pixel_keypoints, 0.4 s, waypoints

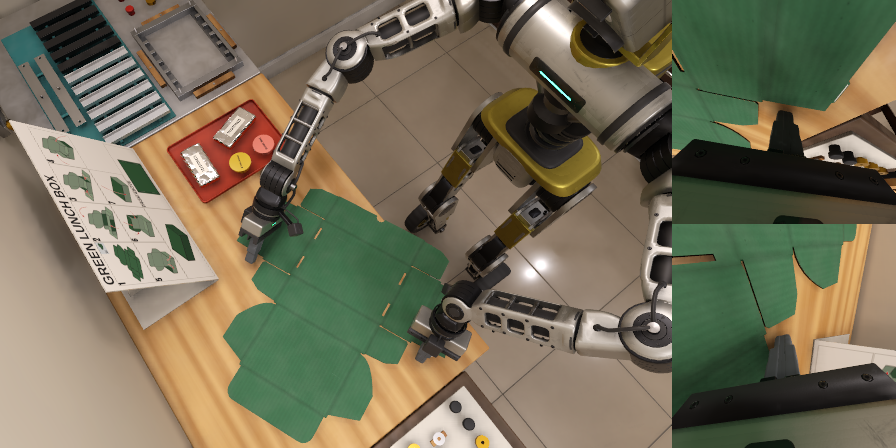R -194 75 1067, -35 81 46, -36 34 -87, 0. L 183 280 989, -22 67 71, 86 48 -18, 0. Base. Camera 1038, 0 -36 -93

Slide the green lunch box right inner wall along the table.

R451455507438509522432516519 L611654499591698501582690502 B500500500
